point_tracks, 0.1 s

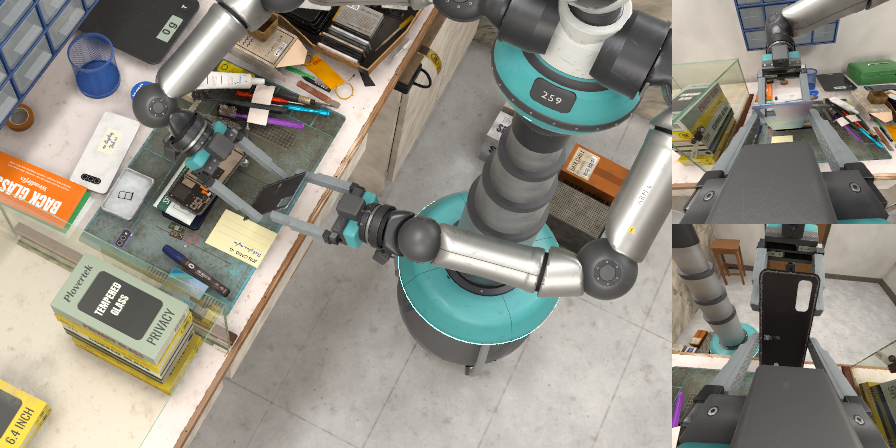R -111 -48 1721, 73 59 35, -46 80 -38, 72. L -71 -44 1683, -87 -29 41, 45 -81 38, 72. Camera 1728, 4 -42 -91
0: (208.6, 147.8, 1.679)
1: (279.8, 170.8, 1.739)
2: (252.0, 216.2, 1.704)
10: (356.7, 217.5, 1.634)
11: (303.6, 172.3, 1.700)
12: (276.2, 218.9, 1.665)

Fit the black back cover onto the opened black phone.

0: (208.6, 147.7, 1.679)
1: (281.0, 168.9, 1.740)
2: (250.9, 218.1, 1.702)
10: (356.8, 217.6, 1.634)
11: (303.2, 173.2, 1.700)
12: (276.7, 218.4, 1.665)
